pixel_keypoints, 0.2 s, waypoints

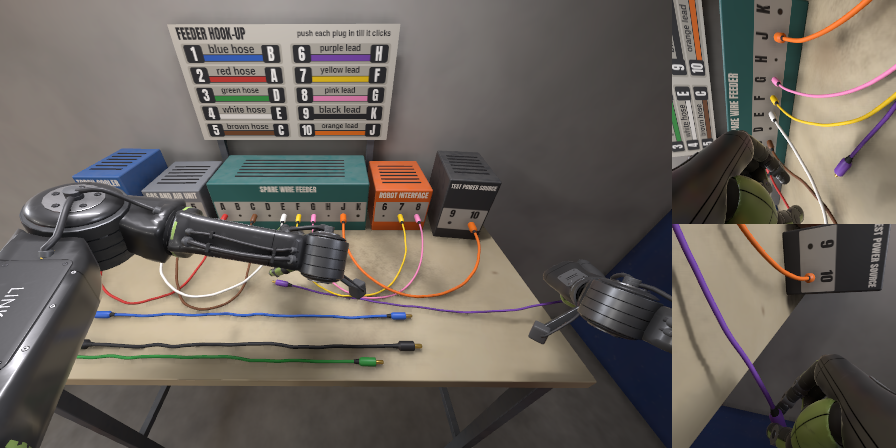R 500 156 532, 70 50 51, -12 -62 77, 3, tips 16 34 124, 16 58 126, 7 45 63, -11 42 56, -22 42 51. L -128 88 555, -70 49 52, -14 62 -77, 13, tips 15 -27 124, 15 -67 126, 7 -43 74, -10 -40 66, -22 -39 59. Base. Camera 516, 0 -79 -62

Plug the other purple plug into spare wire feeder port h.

R720576500737614504731604495t500513496i502487495m500500500r500500500l500500500 L476521500438565505442552496t500500500i501499500m500499500r500500500l500500500 B500500500
